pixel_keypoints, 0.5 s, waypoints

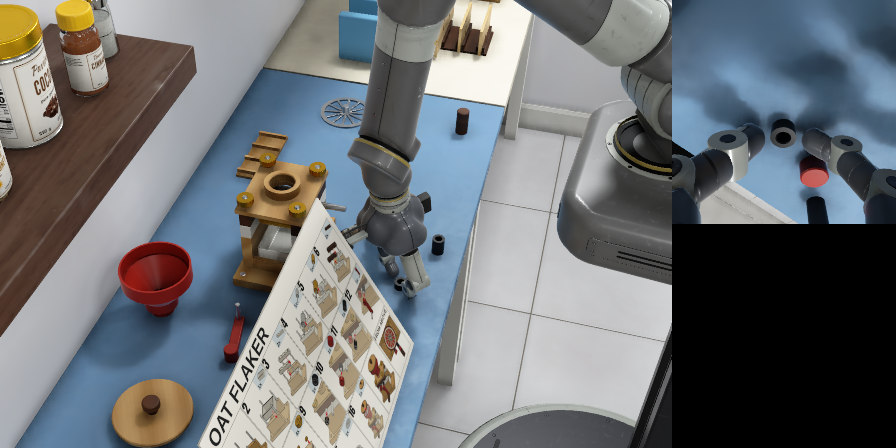R 105 85 1502, 13 68 72, -47 -59 65, 29, tips 0 -27 176, 30 123 158, 0 25 178, -30 123 158. Base. Camera 1098, -1 -74 -67

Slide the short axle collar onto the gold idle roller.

R555501500568587502555565498t500505500i500502499m500495500r500502499 B500500500
